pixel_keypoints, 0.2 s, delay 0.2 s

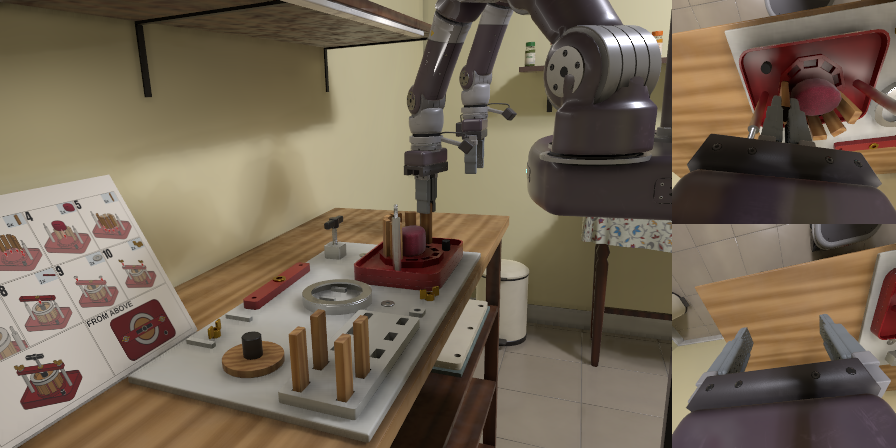R 361 -151 1348, 5 97 24, -42 24 -88, 94. L 194 -37 1109, 4 97 24, -68 21 -70, 11. Base. Camera 1222, -5 -97 -24

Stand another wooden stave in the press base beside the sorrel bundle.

R637343500640408500632417500 L587389500586475503590472496 B500500500
